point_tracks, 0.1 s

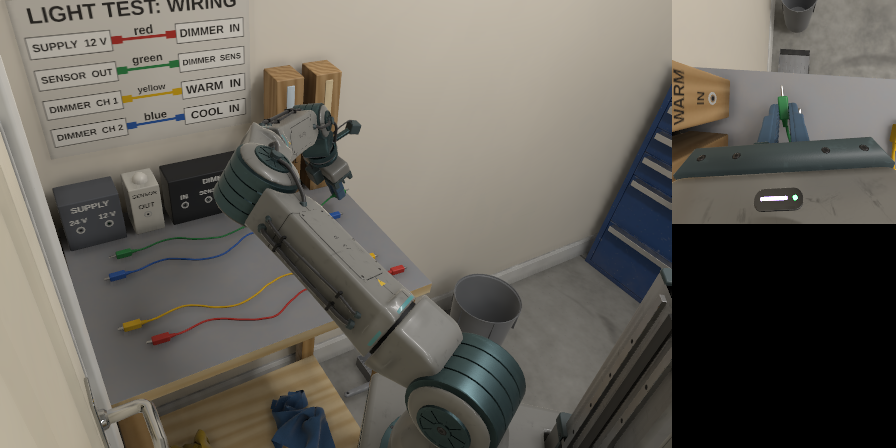R 3 -75 1239, 24 56 79, 62 54 -57, 12. Base. Camera 1616, 8 -78 -62
0: (322.7, 155.9, 1.145)
1: (332.0, 187.0, 1.249)
2: (340.6, 194.0, 1.230)
base: (0.000, 0.000, 0.000)

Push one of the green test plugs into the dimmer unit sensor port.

0: (330.3, 163.2, 1.083)
1: (338.0, 195.5, 1.186)
2: (344.8, 199.6, 1.177)
